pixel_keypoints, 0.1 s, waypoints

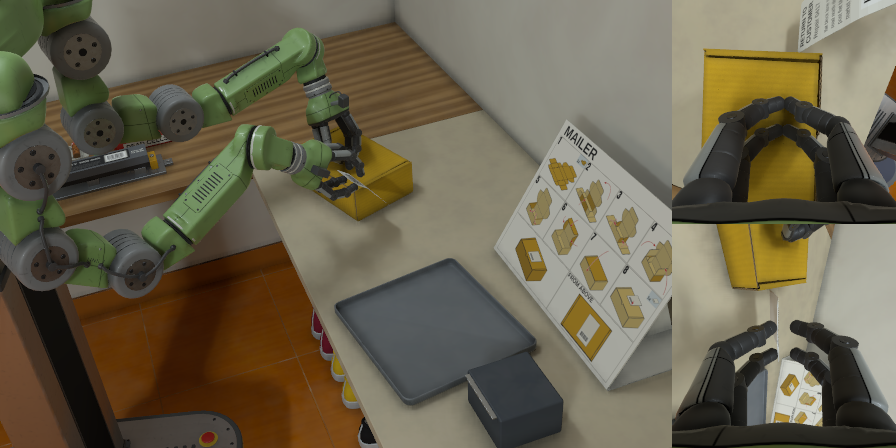R 28 -97 1774, 69 17 70, 42 -89 -20, 14, tips 18 -15 147, 18 15 146, -18 15 146, -18 -15 146. L 21 -147 1943, 37 90 21, -78 43 -45, 0, tips 19 6 146, 18 -7 146, -18 -8 146, -18 5 146. Base. Camera 1134, -10 -80 -59

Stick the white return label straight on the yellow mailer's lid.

R471408499509438500516416500t500500500i500500501m500500500r500499499 L482284510499362509506356509t500497499i500504499m500504499r500496499 B500500500
